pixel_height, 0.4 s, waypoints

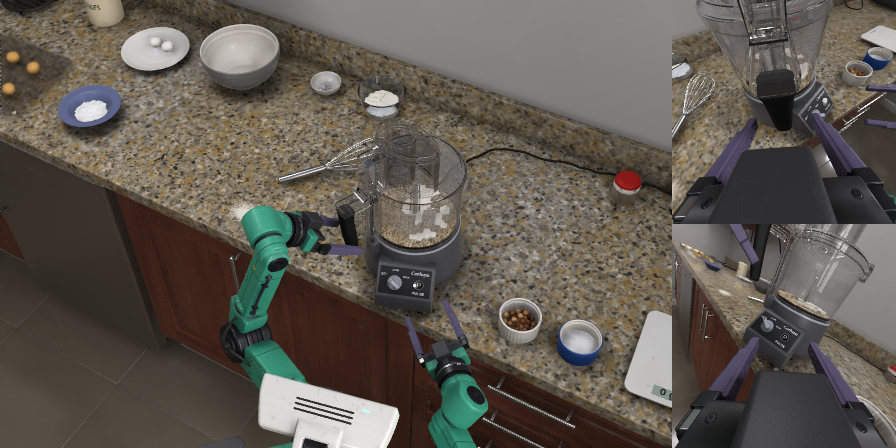R 128 1509 1063, -24 8 97, 91 -33 25, 73. L -38 1420 1204, 68 62 40, 51 0 -86, 80. Camera 1611, -3 75 66, 100 4 0

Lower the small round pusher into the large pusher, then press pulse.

R427314102501500500507 L326244198500500500500
